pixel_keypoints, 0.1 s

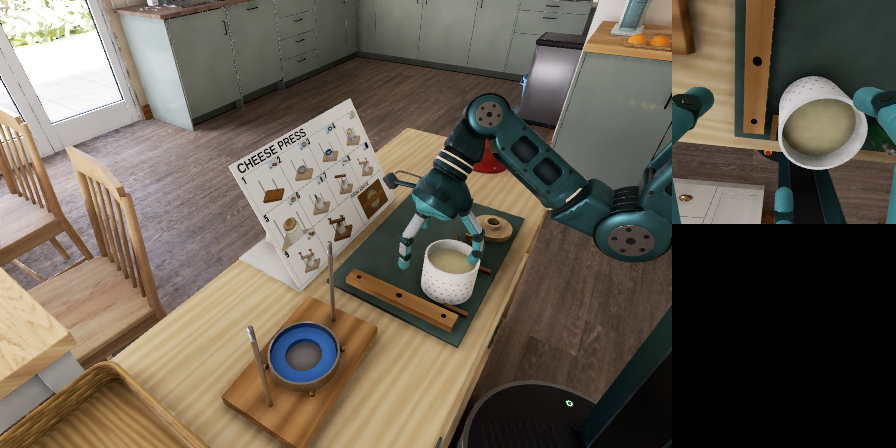R 181 41 716, 4 78 62, 84 -37 40, 124, tips 0 -71 153, 61 35 153, -61 35 153. Base. Camera 626, -3 -79 -61

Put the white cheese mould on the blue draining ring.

R620452536580552534639511528t500501500i500500500m500500500 B500500500
